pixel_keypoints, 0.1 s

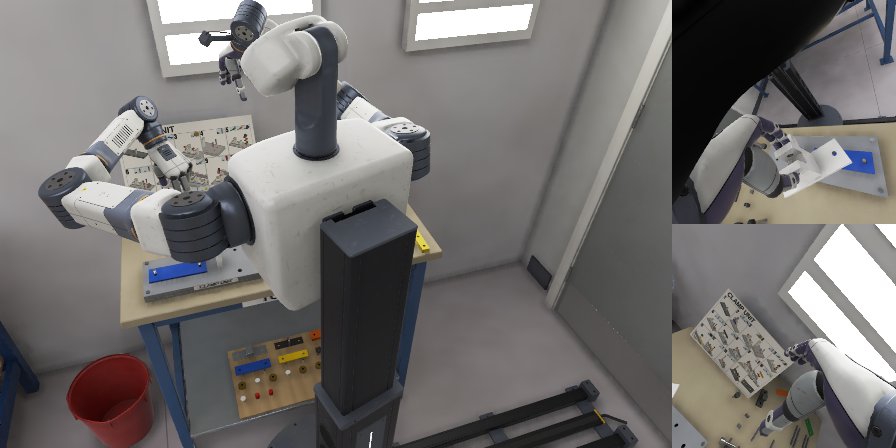R -269 -357 1305, -1 77 63, -54 -54 64, 96, tips 15 -12 123, 21 106 124, 4 106 125, -13 107 122, -28 104 102. L -418 -72 1290, -2 77 63, -79 -40 46, 38, tips 15 -18 124, 24 -71 125, 6 -72 126, -10 -43 56, -22 -42 51. Base. Camera 1015, 2 -77 -63

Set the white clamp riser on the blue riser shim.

R392228499 L327402490332457489341468491t502475494i499513497m500513495r500500499l500500500 B500500500
